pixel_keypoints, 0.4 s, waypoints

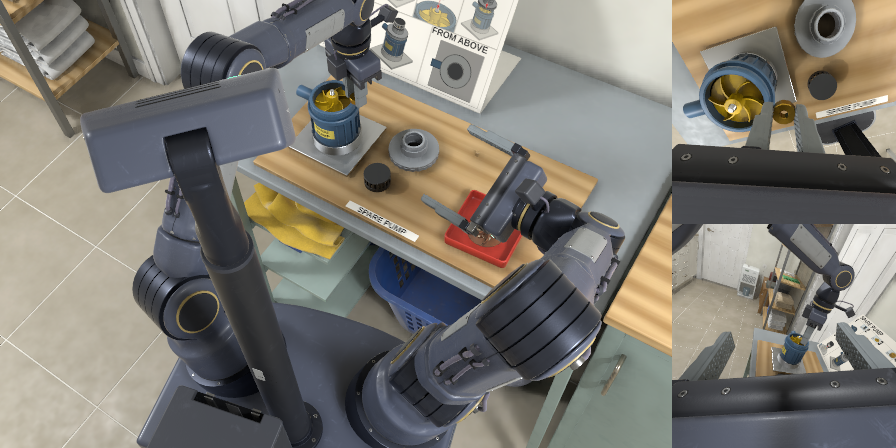R 170 -82 1103, -73 -49 48, 56 -83 0, 110. L 37 -242 1430, 8 55 83, 56 66 -49, 22. Camera 1244, -8 -55 -83

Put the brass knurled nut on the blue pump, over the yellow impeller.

R685473500591470500640359500 L490215521498290524491281516
